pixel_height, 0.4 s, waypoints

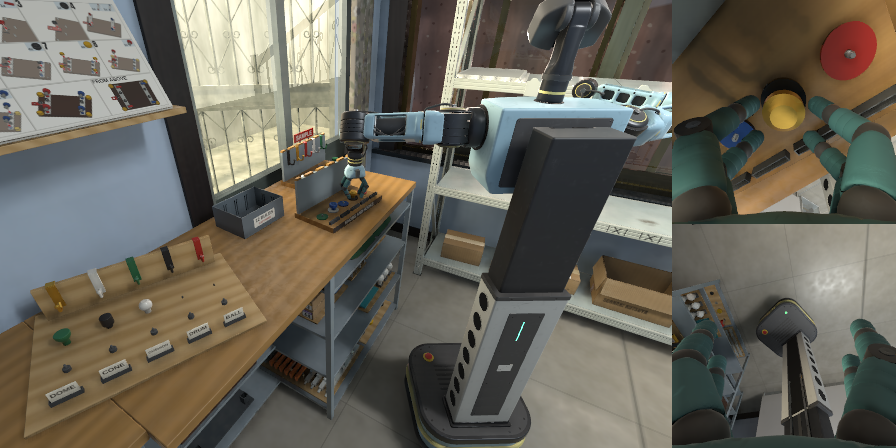R 849 405 1195, 0 100 0, 74 0 -67, 112, tips 19 -66 131, 19 66 131, -19 66 131, -19 -66 131. L 80 620 1277, 0 100 0, 97 0 24, 41, tips 18 29 131, 19 -29 131, -19 -27 131, -19 27 131. Base. Camera 676, 0 52 86, 100 0 0

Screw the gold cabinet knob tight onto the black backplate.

R561151271i500500500m500500500r500500500 L355192055500380500499t500500500i500500500m500499500r500501500 B500500500
